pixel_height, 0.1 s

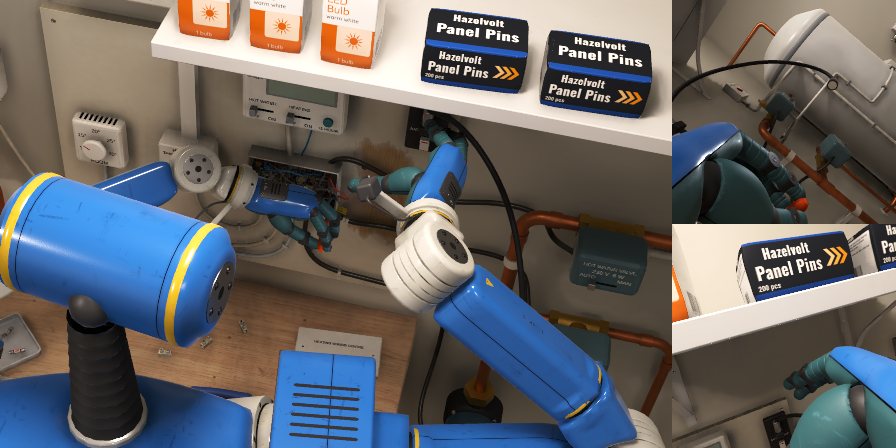R 124 869 963, -46 45 76, 76 -24 60, 96, tips 15 -12 123, 21 106 124, 4 106 125. L 52 1219 1157, 51 86 4, -85 50 14, 5, tips 14 -35 125, 24 -55 126, 6 -56 125. Camera 1515, 4 71 70, 100 -6 0

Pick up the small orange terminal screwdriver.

R396157646 L318250294500500500495t503482494i498511496m500506497
